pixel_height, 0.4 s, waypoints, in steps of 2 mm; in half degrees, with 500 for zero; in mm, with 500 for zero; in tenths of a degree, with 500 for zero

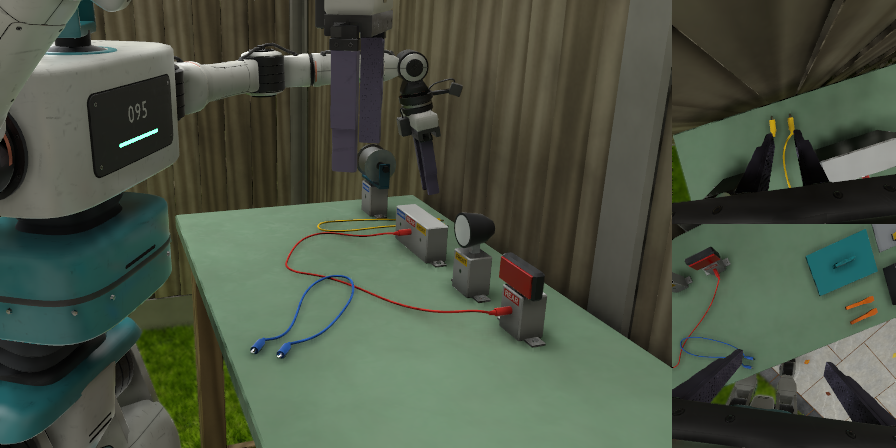R 26 169 760, 0 100 0, -22 0 -97, 128. L 207 416 1475, 21 98 2, 15 -1 -99, 31. Base. Camera 1350, 0 32 95, 100 -1 0

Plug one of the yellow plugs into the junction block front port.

R357144591500500500500 L433194453502502496500 B500500500
